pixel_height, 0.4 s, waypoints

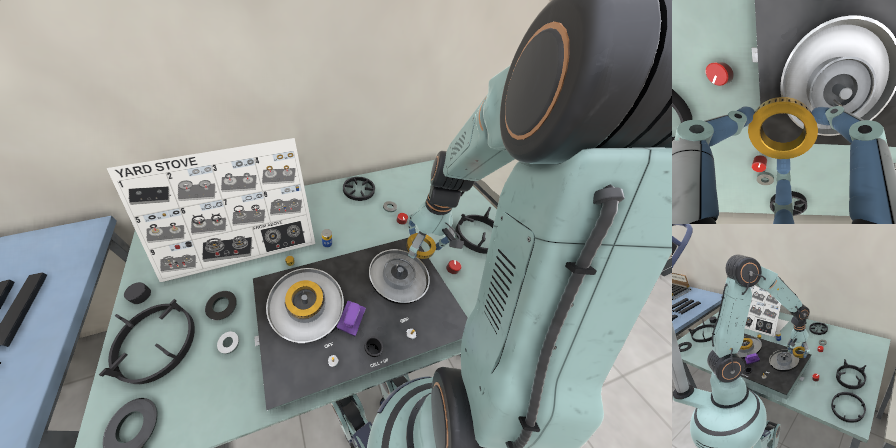R 239 564 410, 0 100 1, -98 0 18, 72, tips 0 -45 146, 37 22 147, -38 21 147. Base. Head -28 49. Camera 684, 0 76 65, 100 0 0

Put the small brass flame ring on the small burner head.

R404259123499500501485t500516496i478487493m523489494 B500500500
